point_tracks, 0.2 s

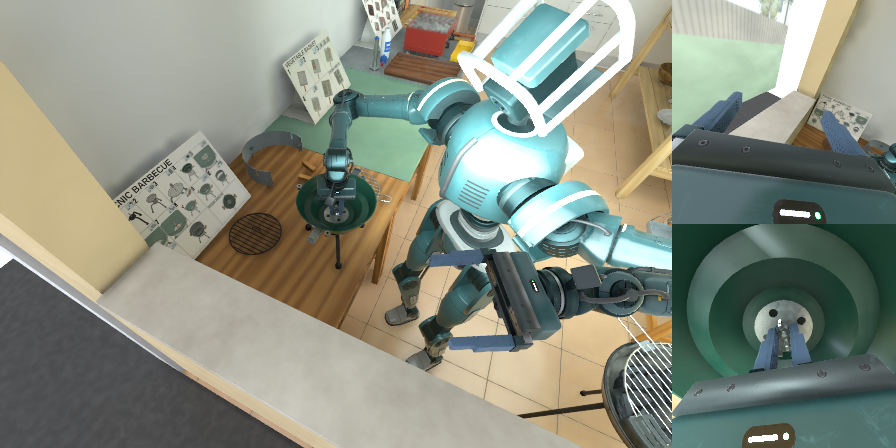R 1 -44 1032, -1 62 79, -100 2 -2, 17. L 153 102 443, -100 6 4, -3 -79 61, 110. Base. Camera 941, 0 -62 -78
0: (335.5, 182.4, 0.938)
1: (341.0, 209.2, 1.033)
2: (329.5, 209.4, 1.032)
10: (536.3, 292.6, 0.438)
11: (436.4, 257.0, 0.483)
12: (459.3, 346.0, 0.403)
base: (0.000, 0.000, 0.000)

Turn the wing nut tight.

0: (335.5, 182.5, 0.938)
1: (337.8, 210.6, 1.029)
2: (332.2, 208.5, 1.034)
10: (536.1, 293.2, 0.438)
11: (436.2, 257.5, 0.483)
12: (459.0, 346.7, 0.403)
